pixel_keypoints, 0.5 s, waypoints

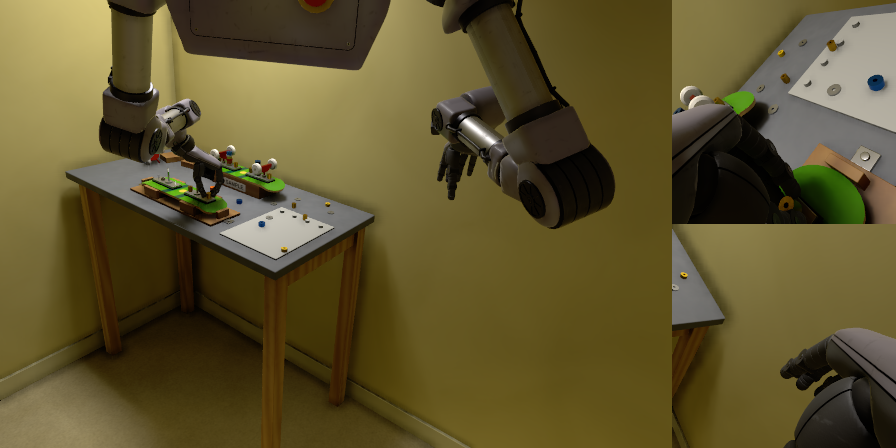R 255 -88 1041, -9 90 43, 9 -42 90, 96, tips 15 -12 123, 26 105 124, 5 106 125, -16 106 122, -40 102 103. L -361 -90 1294, -9 90 42, -83 16 -53, 10, tips 15 -34 125, 21 -59 125, 5 -60 125, -12 -43 56, -28 -40 50. Base. Camera 1348, 8 -90 -43

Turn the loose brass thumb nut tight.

R621364500614455500607429500 L372389499370454492376447507t500503500i500496500m500498500r500501505l501502505 B500500500
